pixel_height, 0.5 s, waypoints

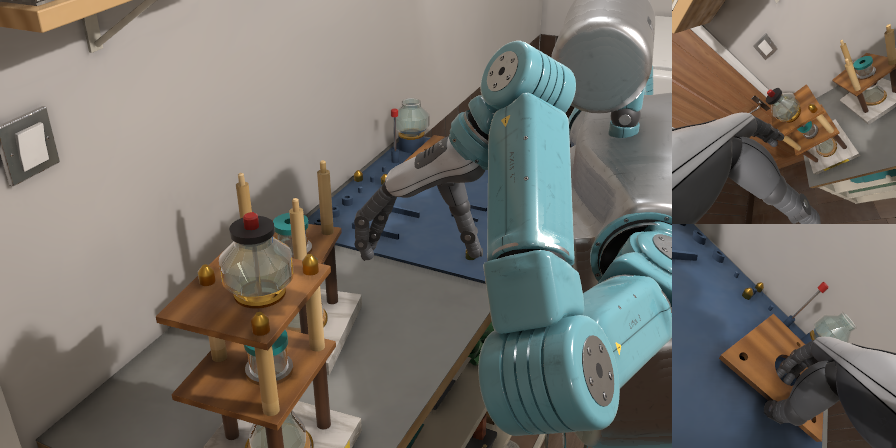R 279 843 1765, 0 100 0, -86 0 51, 33, tips 15 23 125, 24 71 126, 7 72 125. L 69 477 776, 0 100 0, 99 0 -16, 96, tips 15 12 123, 21 -106 124, 4 -106 125. Base. Camera 878, -3 50 87, 100 6 0

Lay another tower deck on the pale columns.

R471157033500500500478t501519496i499486498m499490498 L420245401 B500500500
